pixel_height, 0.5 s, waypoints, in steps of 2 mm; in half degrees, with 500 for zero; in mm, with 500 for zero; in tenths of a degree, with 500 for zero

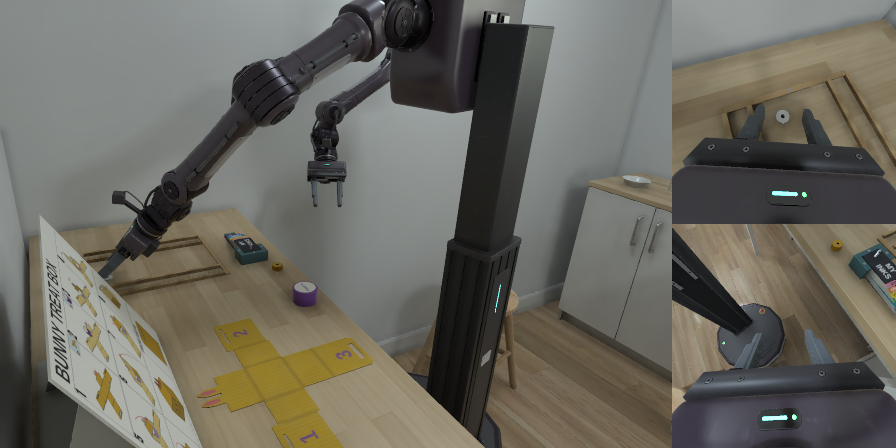R 1 474 1328, 8 75 -66, -99 -1 -13, 59. L -477 524 981, -69 72 -7, -10 0 99, 54. Base. Camera 1379, 2 38 93, 100 -5 0

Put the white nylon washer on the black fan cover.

R327201453 L107272418500500500482 B500500500
